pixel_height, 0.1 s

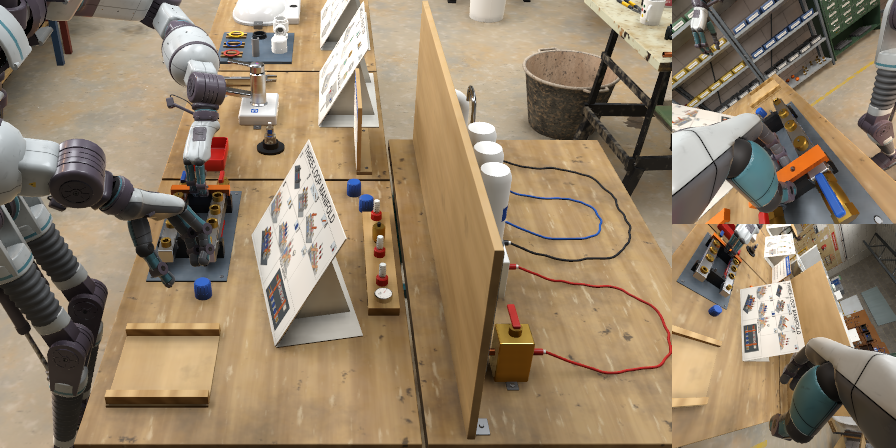R -261 850 1119, 38 88 -30, 56 4 82, 52, tips 21 22 153, 30 94 155, 6 94 155. L -345 1102 1795, 2 100 -1, 2 0 100, 23, tips 22 -34 153, 30 -78 154, 6 -78 154. Base. Camera 1185, 0 56 83, 100 -1 0

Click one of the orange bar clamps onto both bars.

R181265335i500500499m500500500 L199183088500499500513t499507500i500493500m500491500 B500500500
